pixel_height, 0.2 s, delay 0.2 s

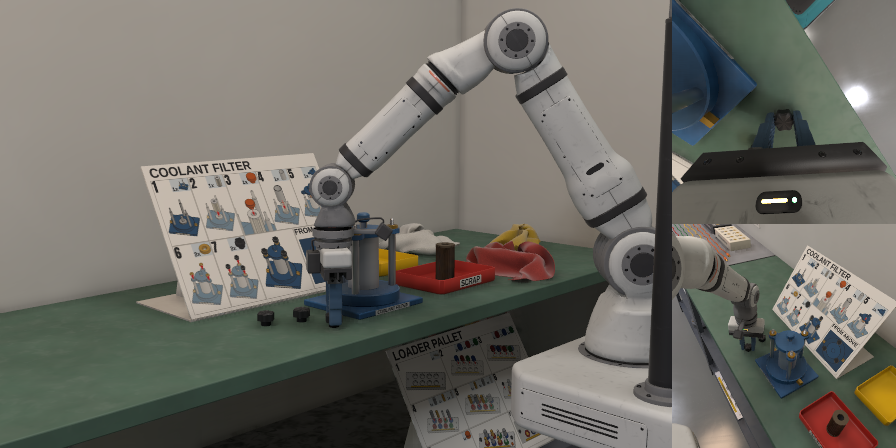R -7 382 1403, 0 100 -1, 13 -1 -99, 26. Camera 401, 0 16 99, 100 1 0

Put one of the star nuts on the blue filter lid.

R333306035500488500491
